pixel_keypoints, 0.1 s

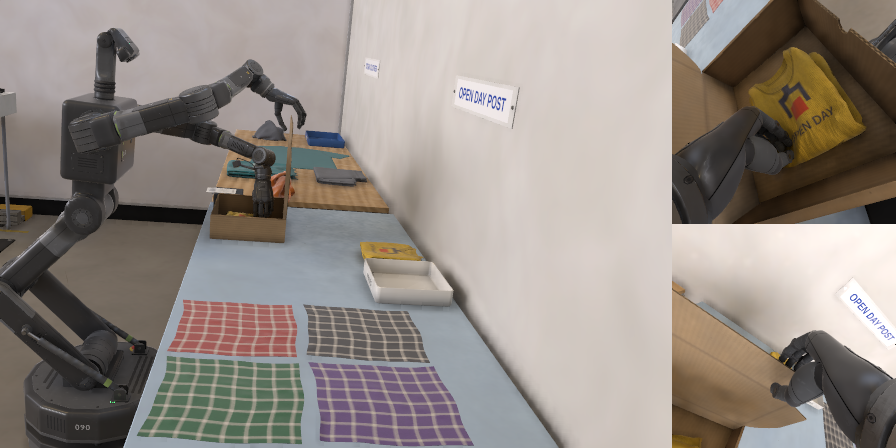R -152 -336 2109, 16 94 29, 98 -19 5, 34, tips 15 23 125, 21 73 125, 4 71 125, -12 72 122, -28 73 109. L -300 -33 2342, -14 85 51, -14 -53 84, 4, tips 15 -37 124, 21 -56 125, 4 -56 125, -12 -57 122, -28 -59 109. Base. Camera 674, 10 -96 -28

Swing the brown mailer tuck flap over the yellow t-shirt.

R448300500449354500462350500t500505500i500496500m500495500r500495500l500495500 L423444500420482502421489498t500500500i500500500m500500500r500499500l500499500 B500500500
